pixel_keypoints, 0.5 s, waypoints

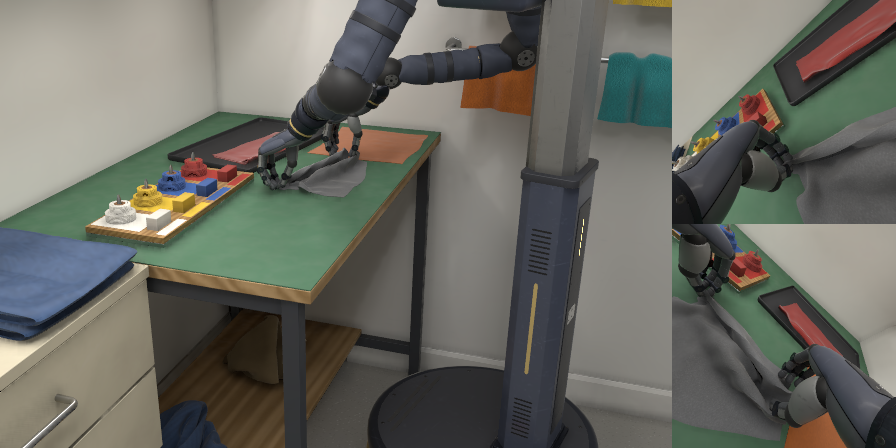R 15 -177 1911, -2 92 38, -96 -12 25, 32, tips 15 23 124, 21 71 125, 4 71 125, -13 71 122, -28 73 110. L -124 -94 1754, -1 93 38, 92 16 -37, 0, tips 15 -43 122, 21 -56 125, 4 -54 124, -13 -53 122, -28 -54 109. Base. Camera 596, 0 -93 -38

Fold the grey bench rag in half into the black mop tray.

R508316500522390498494387501t500489500i500511500m500511500r500511500l500508500 L443358500t501493497i499506498m500501500r500500500l501500500 B500500500
